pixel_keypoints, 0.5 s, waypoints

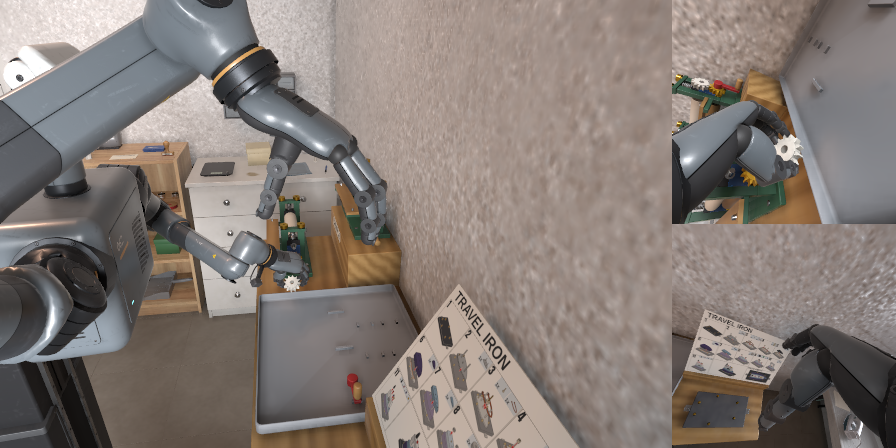R -19 -11 445, -1 90 44, 98 10 -19, 96, tips 17 -13 122, 29 106 123, 6 107 125, -18 107 121. L -132 173 1239, -4 63 78, -96 18 -20, 36, tips 16 -21 123, 26 -76 125, 6 -71 124, -14 -43 56. Base. Camera 775, 1 -90 -44

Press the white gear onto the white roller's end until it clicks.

R480310500t500500500r500500500 L457565494450568517463566512t505464487i498524494m500515495r500501501 B500500500
